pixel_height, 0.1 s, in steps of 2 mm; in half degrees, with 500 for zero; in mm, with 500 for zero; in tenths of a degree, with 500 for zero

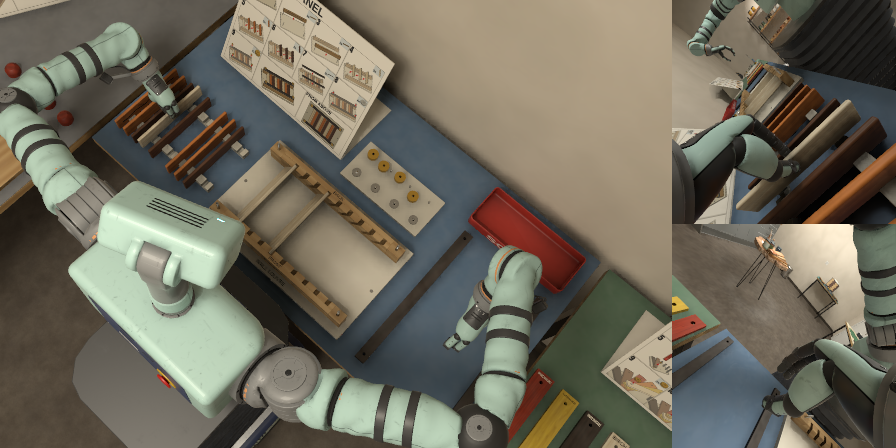R 309 1257 203, 0 100 0, -67 0 -75, 35, tips 13 15 104, 18 63 105, 3 63 106. L -326 1427 753, 7 100 -5, -74 8 66, 0, tips 13 -30 105, 14 -46 106, 6 -37 56. Base. Camera 2305, 5 95 32, 100 -5 0

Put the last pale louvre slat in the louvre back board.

R461333524500500500501t500500500m500500500 L166103461500500500500t500492498i501507498m500500499
